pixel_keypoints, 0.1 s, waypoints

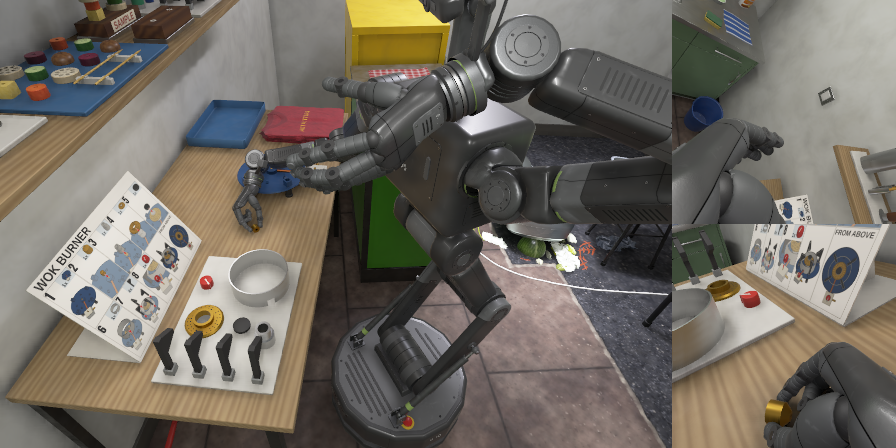R -266 7 1304, 41 91 5, -82 39 -42, 10, tips 15 30 125, 15 65 126, 7 44 74, -10 40 67, -21 39 60. L -22 -113 445, -91 -12 39, 29 -87 40, 96, tips 15 12 123, 21 -106 124, 4 -106 125, -13 -107 122, -28 -104 102. Base. Camera 901, -1 -74 -68

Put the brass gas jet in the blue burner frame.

R403453500421500499415504502t502525490i504475490m500500496r500500496l501500497 L586352502495292501463410502 B499500500
